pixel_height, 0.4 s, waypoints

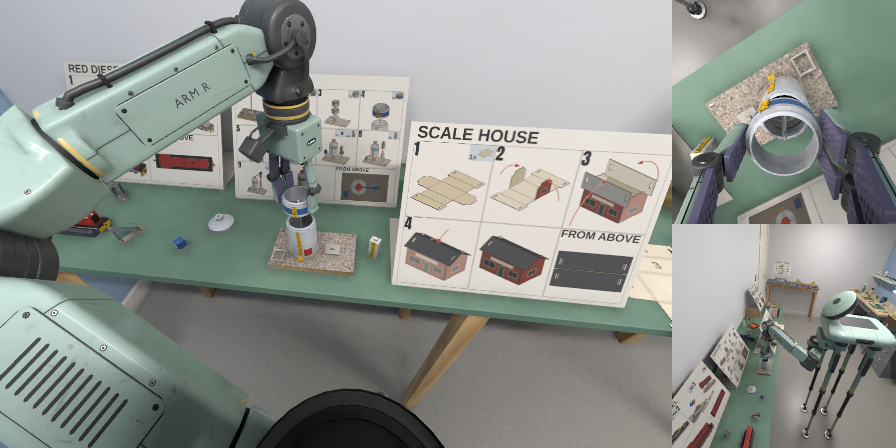R -69 313 387, 0 100 0, -80 0 60, 56. Base. Head 7 45. Camera 467, 0 70 71, 100 0 0

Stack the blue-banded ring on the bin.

R298207126500500500499 B500500500 E500500
